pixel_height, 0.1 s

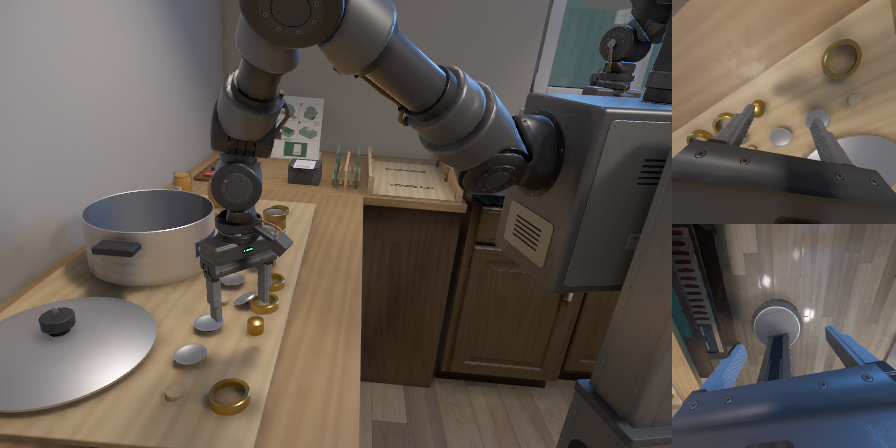R 604 172 1009, 0 100 0, 99 0 16, 110. L -130 404 630, 1 100 1, -73 1 -68, 78. Base. Camera 508, 2 37 93, 100 -7 0

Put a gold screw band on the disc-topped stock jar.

R596143336500500500500 L233333094499467500500 B500500500
